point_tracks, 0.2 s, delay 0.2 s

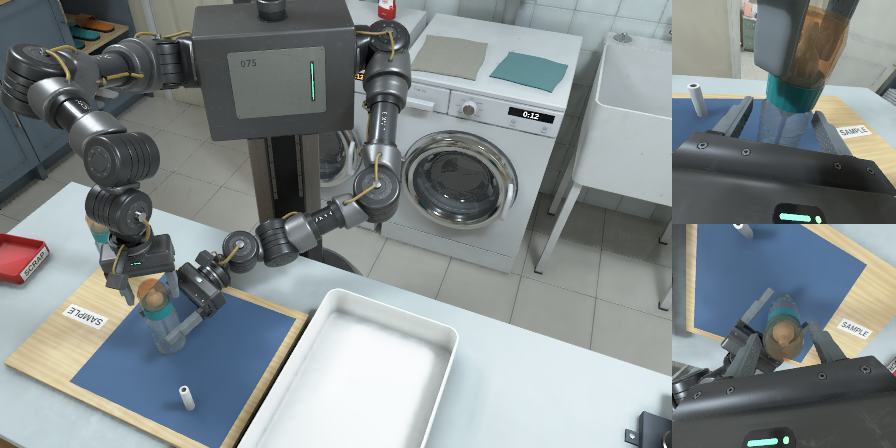R -331 125 957, 1 73 69, -98 16 -16, 68. L -336 189 1007, -68 63 -39, -73 -47 50, 82. Base. Camera 920, -1 -72 -69
0: (133.7, 246.3, 0.875)
1: (176.4, 288.3, 0.964)
2: (126.4, 296.9, 0.950)
10: (206.4, 280.2, 1.054)
11: (143.0, 307.5, 1.033)
12: (173.1, 338.1, 0.981)
base: (0.000, 0.000, 0.000)

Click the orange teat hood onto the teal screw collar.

0: (126.1, 224.0, 0.842)
1: (171.0, 269.6, 0.932)
2: (119.2, 278.3, 0.918)
10: (227.4, 262.7, 1.075)
11: (165.7, 289.2, 1.054)
12: (196.4, 318.1, 1.003)
